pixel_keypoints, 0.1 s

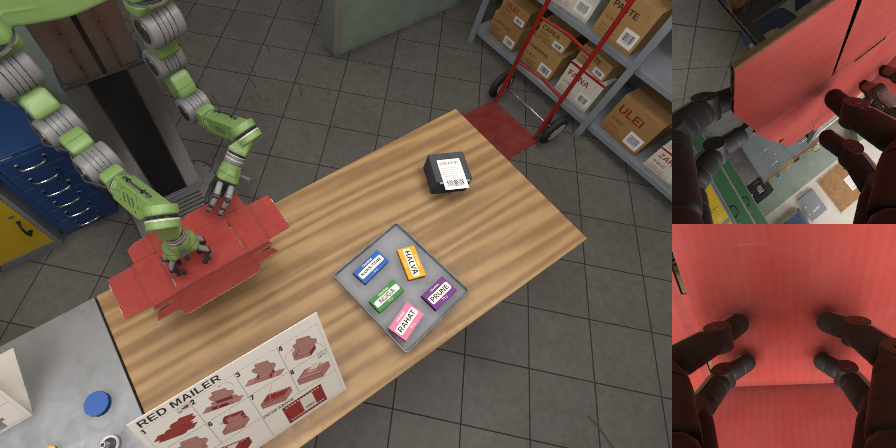R -421 109 1214, -2 50 87, 84 -47 28, 50, tips 18 -33 146, 18 32 145, -18 33 147, -18 -33 147. L -386 -57 1317, -45 88 18, 36 36 -86, 60, tips 18 38 146, 18 -38 147, -18 -38 147, -18 38 146. Base. Camera 2009, 4 -47 -88

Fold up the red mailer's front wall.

R344529511345566510369546512t500501501i500500502m500500500r500500500 L396425486382484484379469489t500499500i500499500m500500500r500500500 B500500500
